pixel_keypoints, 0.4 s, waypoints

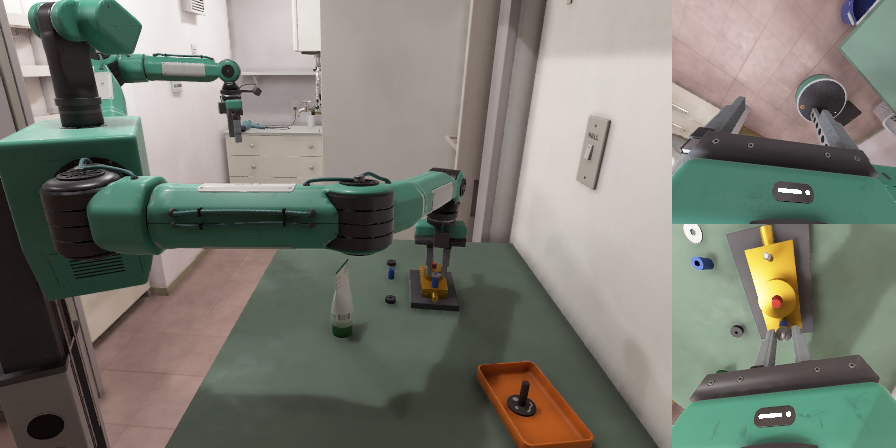R 237 110 983, 0 94 34, 99 5 -13, 23. L -343 -299 1421, 1 93 36, 38 33 -86, 110. Base. Camera 1546, -1 -93 -36

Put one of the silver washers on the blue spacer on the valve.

R601498499589568499605570500 L397313500403372500397364500 B500500500
